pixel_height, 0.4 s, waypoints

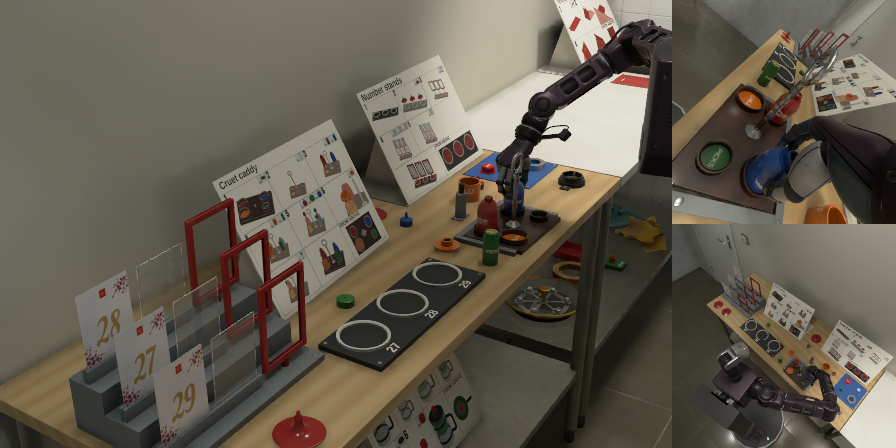R 401 853 1973, 0 100 0, -77 0 -64, 41, tips 12 11 104, 20 64 105, 6 65 105, -8 35 47, -18 34 43. Base. Camera 926, -1 43 90, 100 2 0

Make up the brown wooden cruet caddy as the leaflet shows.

R513188073500500500528t500487500i500515500m500516500r500500504l500499503 B500500500
